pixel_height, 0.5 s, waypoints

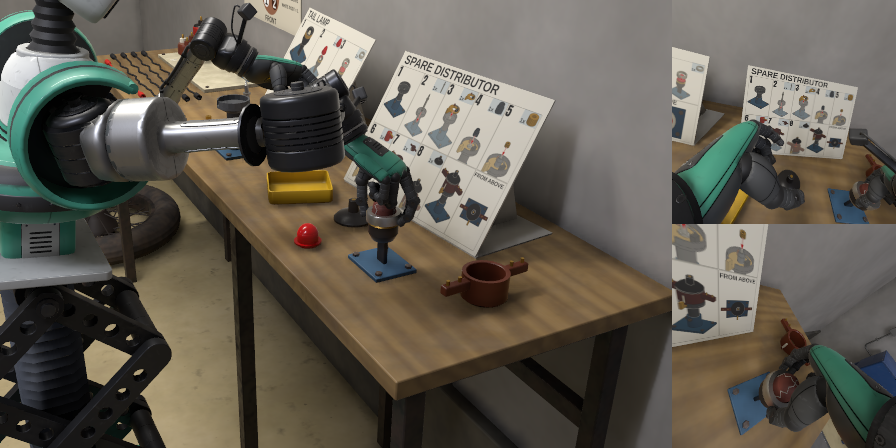R 88 546 1202, 0 100 -2, 91 -1 -42, 52, tips 16 13 124, 23 80 125, 6 80 125, -10 41 64, -21 39 58. L -40 429 1402, 55 66 -51, -68 0 -73, 49, tips 15 -3 125, 15 -91 125, 6 -43 74, -10 -40 66, -22 -39 60. Base. Camera 646, 1 43 90, 100 -1 0

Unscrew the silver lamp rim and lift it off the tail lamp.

R383213098499376502484t501533492i499483498m500482496r500500495l500501496 L310107217500500500499t500500500i500500500m500500499r500500500l500500499 B500500500
